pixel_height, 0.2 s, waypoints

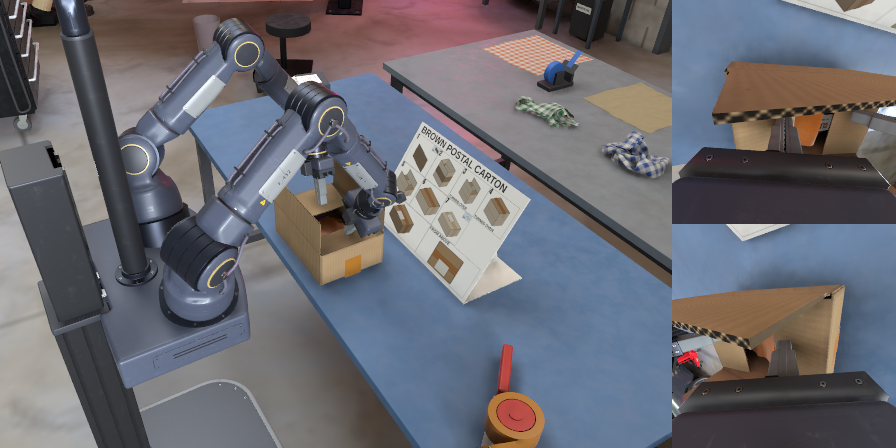R 41 979 1249, -30 86 42, 43 51 -74, 0. L -30 978 1376, 13 94 -33, 46 -35 -81, 0. Base. Camera 1083, 0 61 79, 100 -1 0

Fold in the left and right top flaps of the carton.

R351228109516500509504 L322199109504500502528 B500500500
